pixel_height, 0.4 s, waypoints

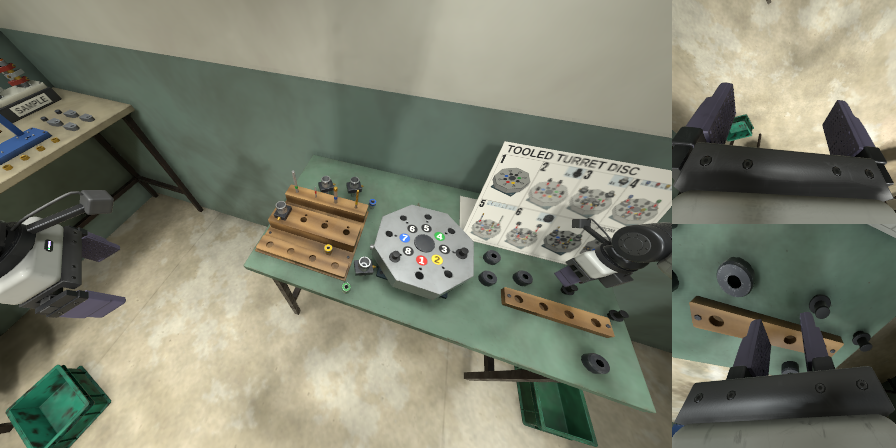R 598 543 212, 0 100 0, 98 0 18, 34. L -358 331 129, 18 98 11, 54 0 -84, 94. Base. Head 0 55. Camera 627, 0 82 57, 100 0 0

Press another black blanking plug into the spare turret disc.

R584283059500500499500 L103276296 B500500500 E499500
